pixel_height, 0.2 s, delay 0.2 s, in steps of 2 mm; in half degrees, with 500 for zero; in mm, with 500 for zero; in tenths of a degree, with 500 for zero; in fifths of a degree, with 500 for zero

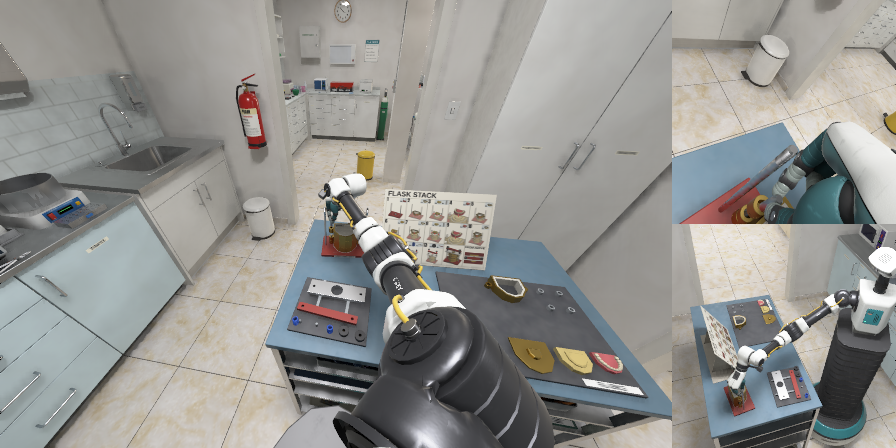R -18 553 735, -8 99 -6, -44 2 90, 0, tips 15 36 124, 16 56 125, 6 45 63, -10 43 56, -22 42 51. Base. Head -51 38. Camera 1558, 0 62 79, 100 0 0

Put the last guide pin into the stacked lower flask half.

R330217501501500499500t502511497i502490496m500500500r500500500l500500500 B500500500
